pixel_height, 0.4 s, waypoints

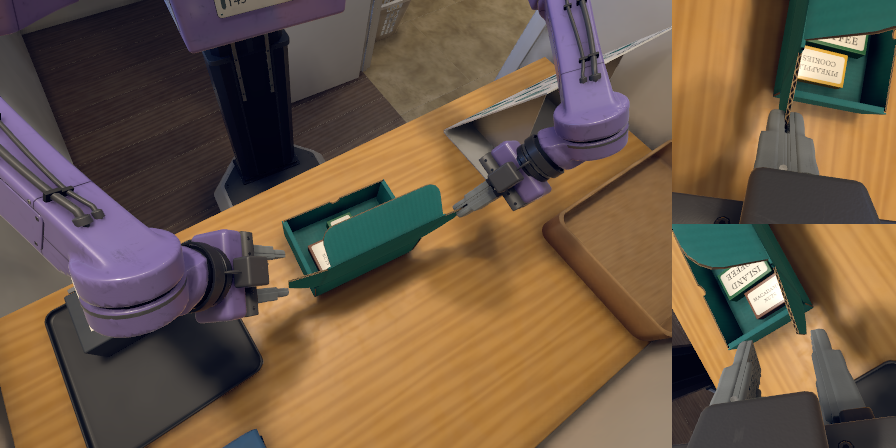R -52 476 145, 46 84 29, 14 25 -96, 41. L 256 526 284, -49 86 -15, -46 -11 88, 2. Base. Camera 713, 6 90 42, 100 -7 0

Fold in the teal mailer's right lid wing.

R272276238482489499500 L463207187500500500498
